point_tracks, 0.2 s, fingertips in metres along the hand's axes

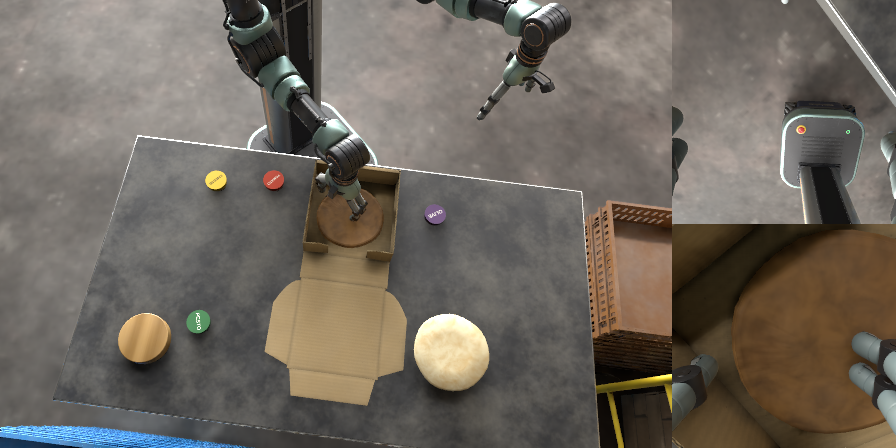R 8 -57 1245, -7 35 94, 79 60 -16, 89, tips 0 -54 146, 12 53 147, -12 53 147. L 405 -300 1201, -3 37 93, -79 55 -25, 126, tips 0 75 145, 12 -74 147, -12 -74 147. Base. Camera 1172, 3 -38 -93
0: (342.0, 179.4, 1.133)
1: (321.0, 187.2, 1.254)
2: (355.4, 213.0, 1.236)
3 thumb: (0.000, -0.054, 0.146)
4 index: (0.012, 0.053, 0.147)
5 middle: (-0.012, 0.053, 0.147)
10: (522.6, 64.7, 1.090)
11: (481.8, 113.2, 1.183)
12: (524.8, 83.3, 1.219)
13 thumb: (0.000, 0.075, 0.145)
14 index: (0.012, -0.074, 0.147)
15 middle: (-0.012, -0.074, 0.147)
base: (0.000, 0.000, 0.000)

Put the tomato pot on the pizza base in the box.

0: (342.5, 178.5, 1.129)
1: (321.0, 186.5, 1.250)
2: (356.1, 212.3, 1.232)
10: (522.6, 64.6, 1.090)
11: (481.7, 113.2, 1.183)
12: (524.8, 83.3, 1.219)
